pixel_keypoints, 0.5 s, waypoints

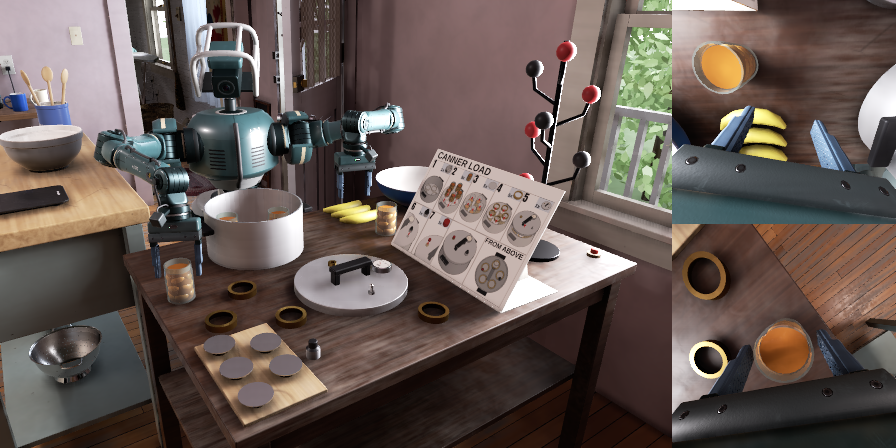R -363 109 1201, 3 99 15, -99 5 -11, 80. L 53 -93 1541, 0 92 39, -95 12 -28, 72. Base. Camera 638, 0 -92 -39

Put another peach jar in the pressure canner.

R339492499359567499326570501 L518393499 B500500500
